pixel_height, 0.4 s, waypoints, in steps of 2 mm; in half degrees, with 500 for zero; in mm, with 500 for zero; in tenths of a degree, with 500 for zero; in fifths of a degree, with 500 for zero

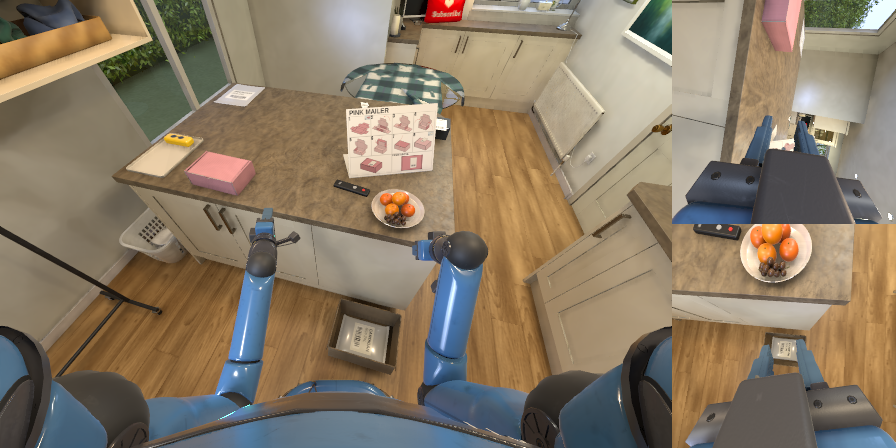R 251 588 370, 0 85 53, 100 0 0, 35. L -223 612 518, -13 24 96, 7 -96 25, 34. Base. Head 0 52. Camera 1686, 0 78 62, 100 0 0

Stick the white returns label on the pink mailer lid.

R422249549 L268215537 B474406500
